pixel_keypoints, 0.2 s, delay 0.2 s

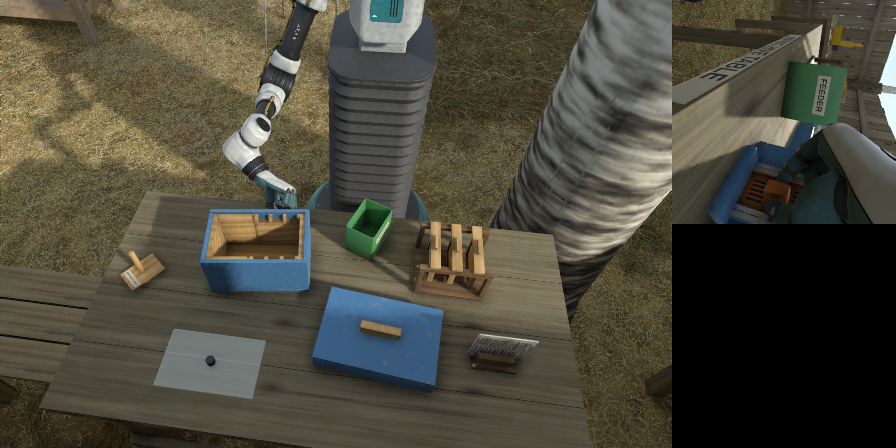R -141 -4 1228, 2 100 -1, 100 -2 3, 5, tips 16 35 124, 16 64 126, 6 45 62, -10 43 56, -22 42 50. Base. Camera 1037, 1 -60 -80

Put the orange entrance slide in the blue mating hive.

R445421497438490497452489497t498486500i499504500m500499505r500498506l500498504 B500500500
